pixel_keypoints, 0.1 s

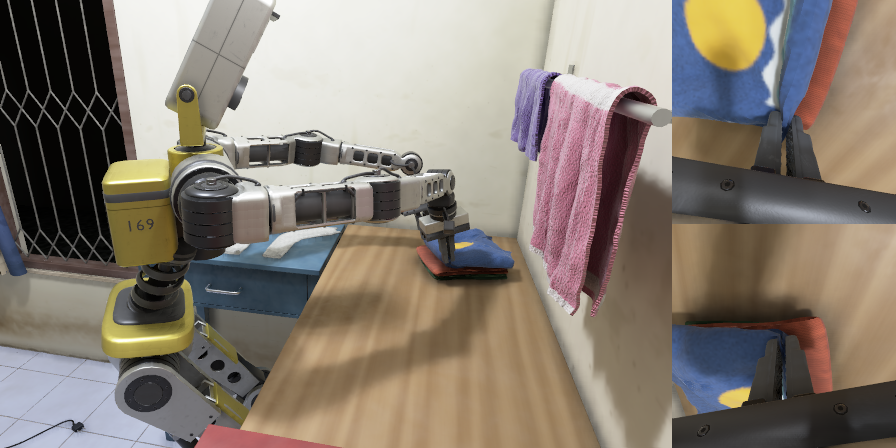R 285 83 1169, 21 87 45, -96 27 -8, 6. L 257 30 1307, 25 94 22, -96 27 -7, 7. Base. Camera 563, 1 -93 -36

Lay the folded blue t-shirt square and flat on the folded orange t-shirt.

R605490502612550502605552502 L580457502584519502590517502 B500500500
